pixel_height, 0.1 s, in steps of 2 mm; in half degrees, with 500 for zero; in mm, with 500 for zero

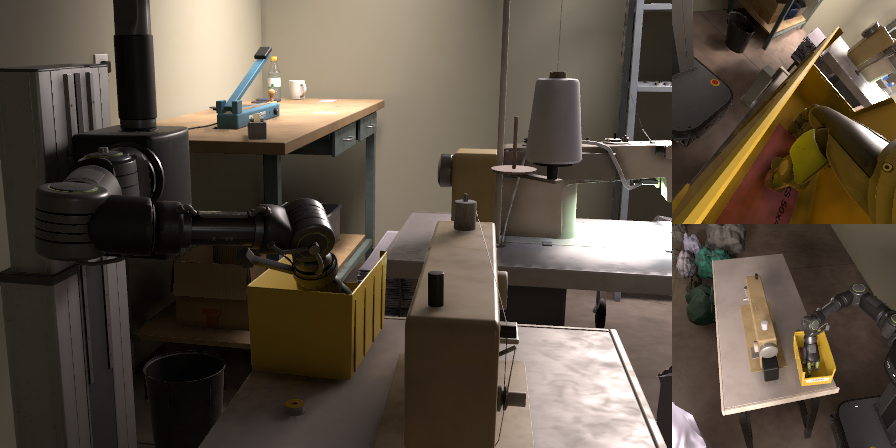R -34 452 1157, -4 99 -14, 26 14 95, 29, tips 19 19 98, 19 82 97, 6 47 62, -18 132 87, -26 44 58. Camera 1218, 0 22 97, 100 0 0

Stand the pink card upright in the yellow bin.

R313346382500500500501t500500500i499500501m500500500r500500500
